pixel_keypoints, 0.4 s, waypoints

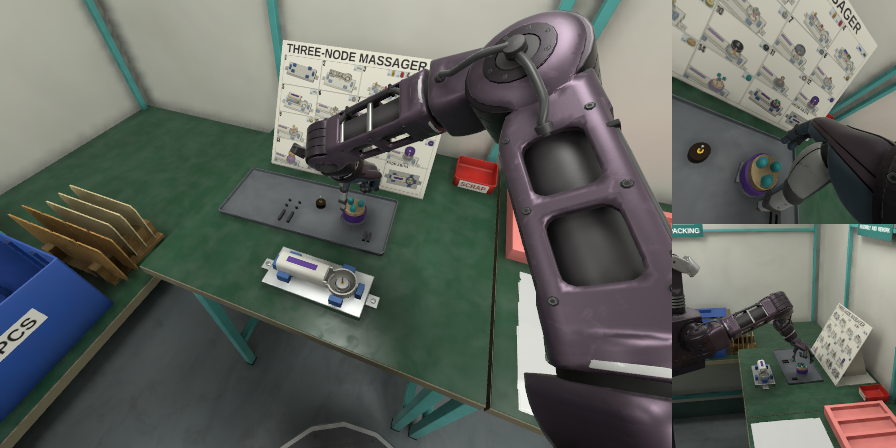R 42 -62 630, 0 66 75, 66 -56 49, 68, tips 12 0 105, 20 81 105, 5 80 105, -8 34 56, -18 33 50. Base. Camera 1315, 0 -65 -76

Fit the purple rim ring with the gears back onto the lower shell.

R522388508504476505532442509t500499500i500500500m500500500r500500500l500500499 B500500500
